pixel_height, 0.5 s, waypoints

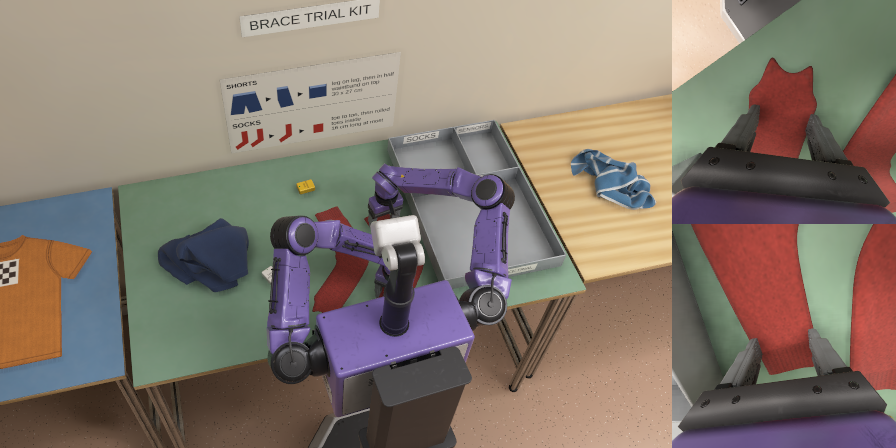R 167 1754 1324, 0 100 0, -91 0 -41, 66. L 178 1754 1055, 0 100 0, -90 0 43, 66. Base. Camera 1770, 1 80 60, 100 -1 0

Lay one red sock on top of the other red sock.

R382223010 L390297011
